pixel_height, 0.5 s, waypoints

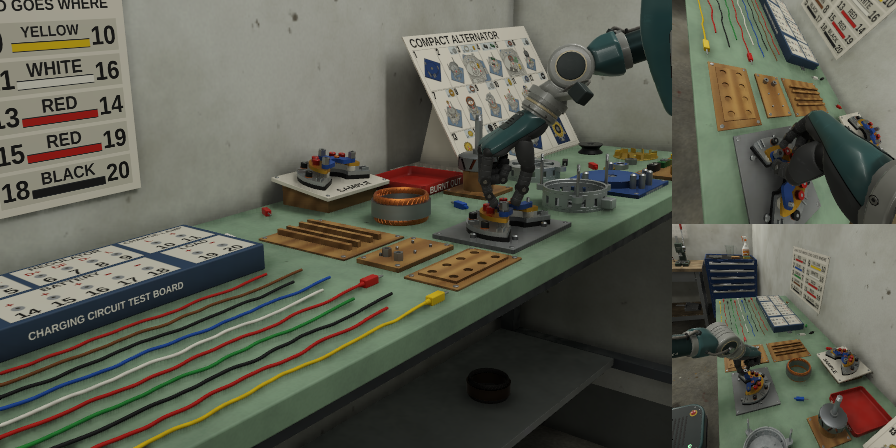R 255 307 1233, 1 100 0, -100 1 -6, 9, tips 15 30 124, 16 64 125, 6 42 73, -10 41 65, -22 40 58. Base. Camera 368, -1 27 96, 100 4 0

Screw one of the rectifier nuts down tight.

R503198061500396501499t500500500i500500500m500501502r500499501l501500501 B500500500
